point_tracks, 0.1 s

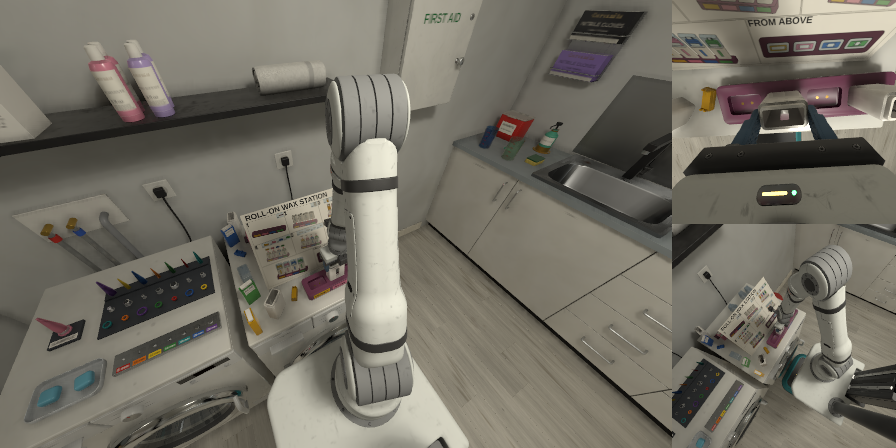R -1 145 812, -7 59 80, 87 -35 34, 64. Base. Camera 787, 0 -70 -71
0: (337.4, 246.1, 0.716)
1: (324.5, 267.8, 0.798)
2: (344.6, 258.3, 0.826)
base: (0.000, 0.000, 0.000)

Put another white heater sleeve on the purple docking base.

0: (337.3, 246.5, 0.718)
1: (325.7, 267.6, 0.802)
2: (343.5, 259.2, 0.826)
